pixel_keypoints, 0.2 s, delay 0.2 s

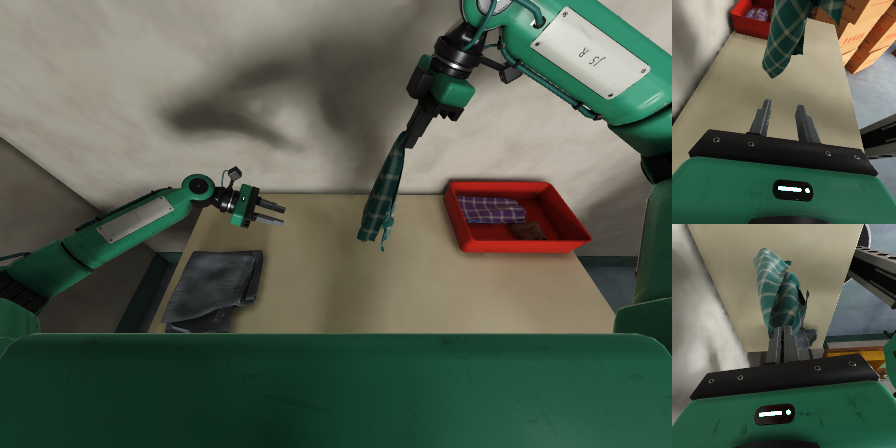R 140 -162 437, -24 59 77, 14 81 -57, 2. L -163 -23 658, 87 28 41, 1 81 -58, 36. Base. Head 0 54. Camera 816, 0 -58 -82

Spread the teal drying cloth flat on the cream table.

R611270497571369494573377502 L401467501 B500500500 E499500
